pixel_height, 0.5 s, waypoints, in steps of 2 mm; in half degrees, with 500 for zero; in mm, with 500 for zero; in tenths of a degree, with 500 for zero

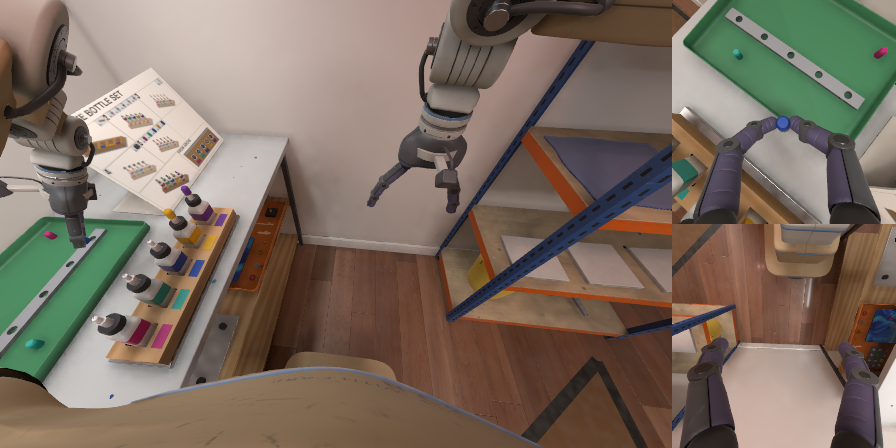R 142 308 288, 0 100 0, -99 0 11, 126, tips 0 -74 146, 0 74 147. L -556 403 276, -39 87 -30, -59 1 81, 10, tips 0 13 145, 0 -14 146. Base. Camera 1378, 0 79 61, 100 0 0

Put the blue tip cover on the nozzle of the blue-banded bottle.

R410203535500500500500i500500500 L120231507489453507490t500491496i500515494
